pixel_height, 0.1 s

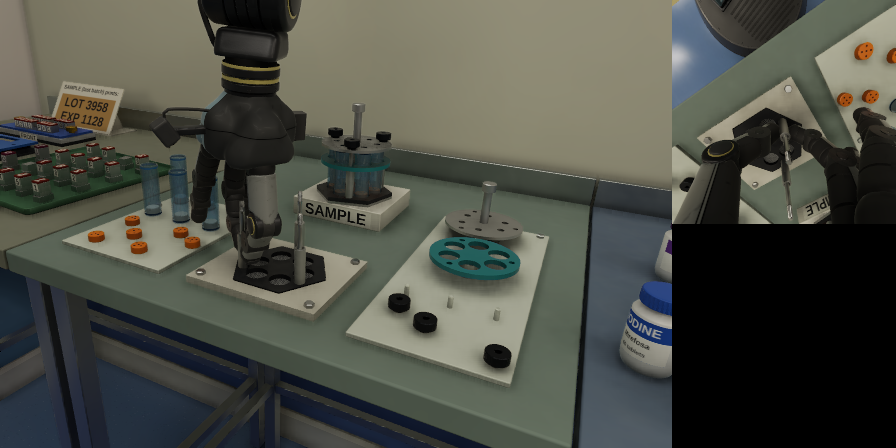R -97 248 557, -6 100 6, -48 -8 87, 8, tips 0 -16 176, 30 97 176, 0 14 178, -30 97 176. Camera 295, 2 37 93, 100 -4 0

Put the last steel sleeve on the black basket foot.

R245237047500500500501t500499500i500500500m500500500r500500500
